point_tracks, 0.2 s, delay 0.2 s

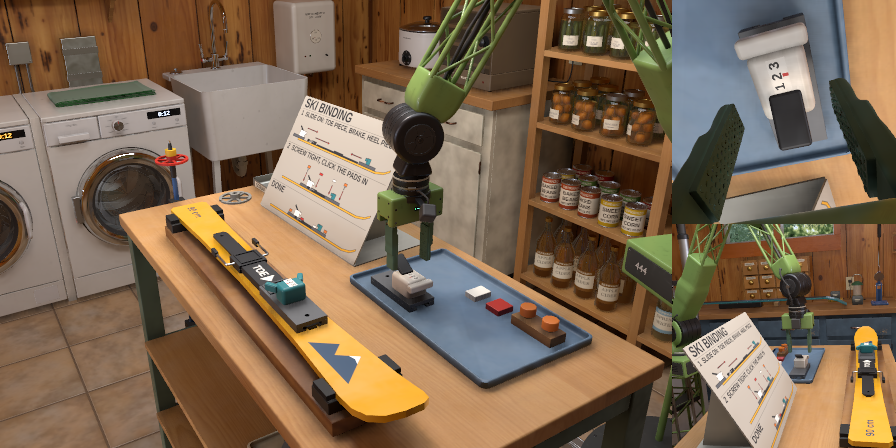R 133 68 1187, 2 91 40, -87 22 -45, 62. Base. Camera 1487, -2 -91 -40
0: (409.4, 199.1, 1.139)
1: (425.8, 254.6, 1.206)
2: (389.0, 265.6, 1.169)
base: (0.000, 0.000, 0.000)

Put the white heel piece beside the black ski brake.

0: (408.7, 222.4, 1.158)
1: (424.9, 275.8, 1.225)
2: (388.7, 287.2, 1.188)
